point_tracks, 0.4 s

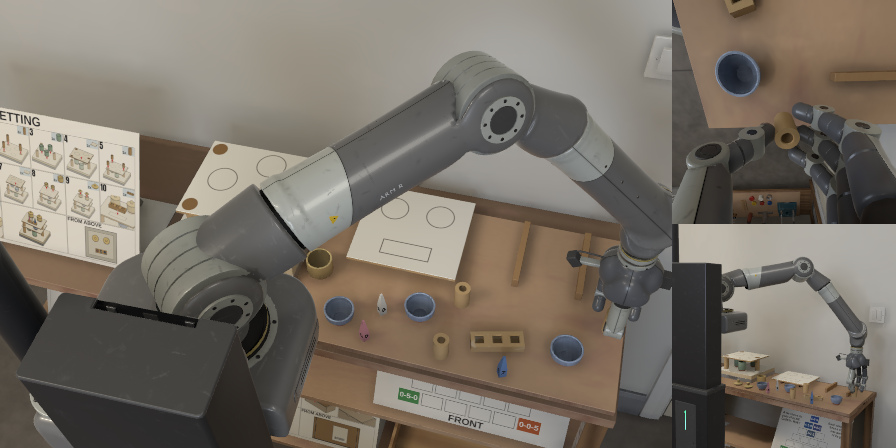R 489 161 1384, 8 63 77, 37 -74 56, 24, tips 0 -22 175, 30 18 177, 0 25 179, -30 17 176. Camera 1302, -7 -63 -77
0: (628.1, 275.6, 1.291)
1: (611.5, 325.1, 1.371)
2: (615.9, 305.1, 1.396)
3: (0.000, -0.022, 0.175)
4: (0.030, 0.018, 0.177)
5: (0.000, 0.025, 0.179)
6: (-0.030, 0.017, 0.176)

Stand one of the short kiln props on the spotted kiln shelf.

0: (584.0, 242.3, 1.289)
1: (570.7, 290.6, 1.374)
2: (574.1, 277.7, 1.390)
3: (0.000, -0.014, 0.172)
4: (0.030, 0.017, 0.176)
5: (0.000, 0.013, 0.175)
